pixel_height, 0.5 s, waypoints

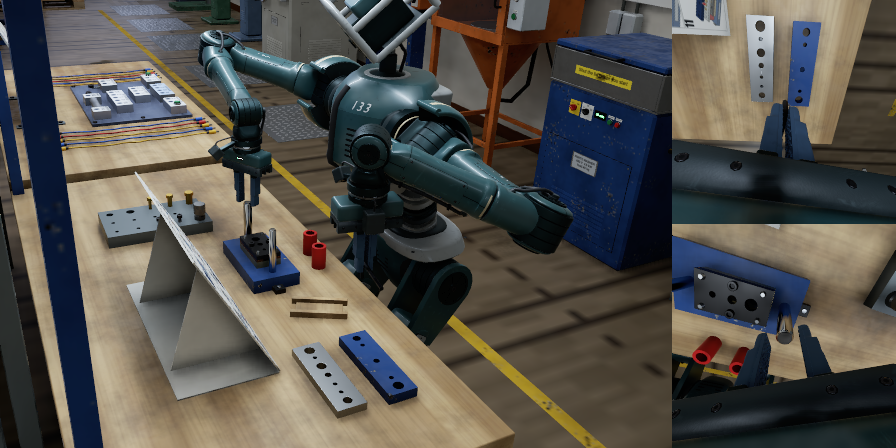R -182 662 1498, 0 100 0, -83 0 55, 33. L 69 570 1034, 0 100 1, 96 0 29, 5. Base. Camera 809, 2 43 90, 100 -4 0

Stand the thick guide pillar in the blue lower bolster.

R246186175500499499500 L363262240500500500495
